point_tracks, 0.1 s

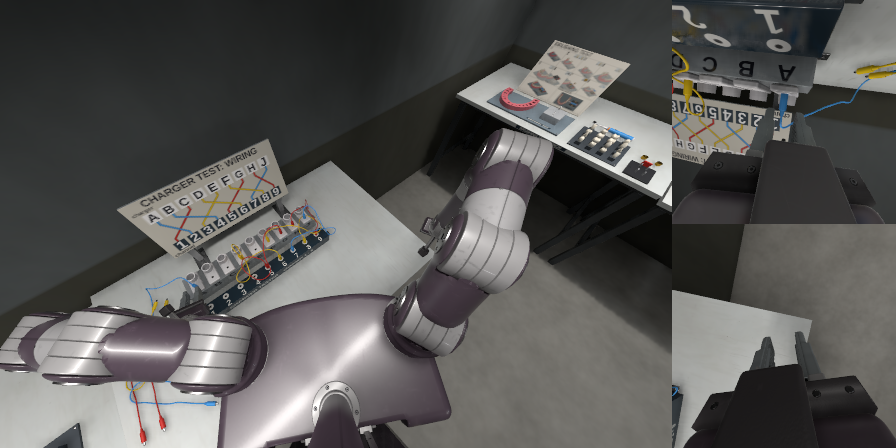R 351 31 836, 22 12 97, 88 40 -25, 32. L -493 239 784, -42 -47 78, -89 38 -26, 28. Base. Camera 909, 0 -53 -85
0: (437.9, 228.3, 0.720)
1: (423.9, 228.6, 0.842)
2: (438.0, 234.5, 0.829)
10: (188.8, 320.6, 0.691)
11: (184.0, 295.9, 0.778)
12: (198.7, 289.6, 0.790)
base: (0.000, 0.000, 0.000)

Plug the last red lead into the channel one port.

0: (438.2, 228.6, 0.719)
1: (424.1, 228.9, 0.842)
2: (438.2, 234.8, 0.828)
10: (180.6, 329.1, 0.646)
11: (176.7, 308.0, 0.740)
12: (193.9, 300.4, 0.757)
